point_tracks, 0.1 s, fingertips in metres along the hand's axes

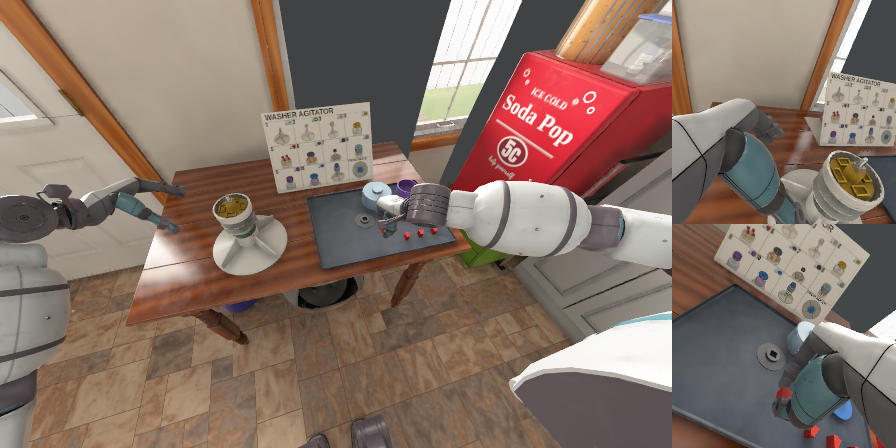R 156 16 727, 1 63 78, -21 -76 61, 4, tips 21 40 153, 24 75 155, 9 55 79. L -432 -42 603, 67 28 69, 31 74 -60, 119, tips 21 14 152, 30 -130 154, 6 -130 154. Base. Head -17 51. Camera 1403, 0 -63 -78
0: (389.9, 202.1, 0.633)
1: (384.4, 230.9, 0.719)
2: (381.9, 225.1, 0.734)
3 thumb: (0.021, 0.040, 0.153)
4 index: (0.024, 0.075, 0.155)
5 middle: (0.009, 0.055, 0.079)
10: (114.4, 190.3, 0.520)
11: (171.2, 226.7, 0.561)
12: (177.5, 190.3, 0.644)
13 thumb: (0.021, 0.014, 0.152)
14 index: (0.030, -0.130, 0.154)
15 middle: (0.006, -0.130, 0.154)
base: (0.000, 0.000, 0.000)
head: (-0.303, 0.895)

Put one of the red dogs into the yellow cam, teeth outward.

0: (373.9, 195.4, 0.614)
1: (370.4, 225.1, 0.702)
2: (368.4, 220.3, 0.714)
3 thumb: (0.022, 0.053, 0.149)
4 index: (0.026, 0.062, 0.150)
10: (114.5, 190.2, 0.520)
11: (171.2, 226.6, 0.562)
12: (177.5, 190.2, 0.644)
